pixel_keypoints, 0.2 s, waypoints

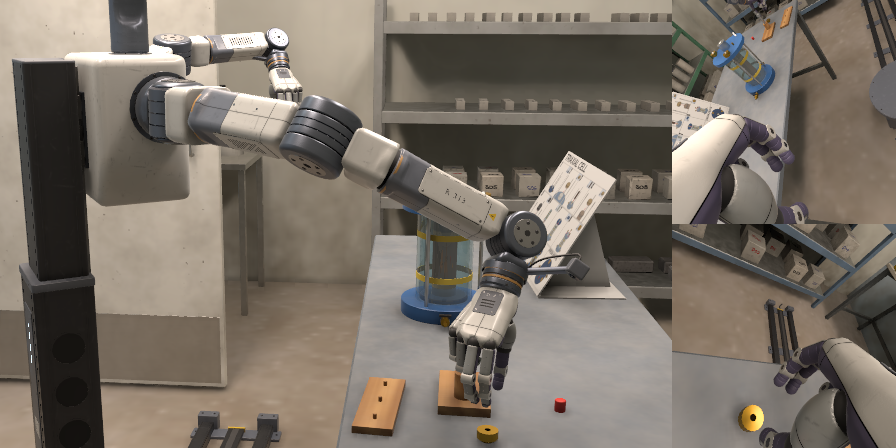R 216 232 1189, 0 97 23, -57 19 -80, 42, tips 15 18 124, 24 75 125, 7 76 125, -10 40 66, -21 39 60. L -149 -281 2272, -1 97 23, -37 -21 90, 39, tips 15 -20 125, 23 -73 125, 7 -74 125, -10 -40 66, -21 -39 59. Base. Camera 577, 0 -97 -23

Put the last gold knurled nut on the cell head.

R655641504661748505640774502t500500500i500500500m500500500r500500499l501501500 L444276500442341499448345502t500500500i500500500m500500500r500500500l500500499
